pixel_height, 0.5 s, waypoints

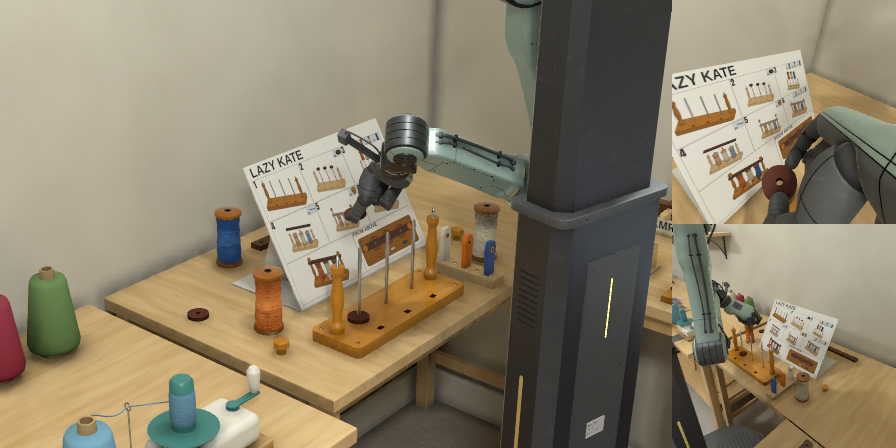R 45 802 1920, -41 90 12, 29 0 96, 20, tips 23 29 129, 23 82 131, 8 54 77, -14 52 68. Base. Camera 1013, 0 39 92, 100 -1 0

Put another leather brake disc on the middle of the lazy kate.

R386227181501501501485t500505498i501495498m500500499r500499501 B500500500
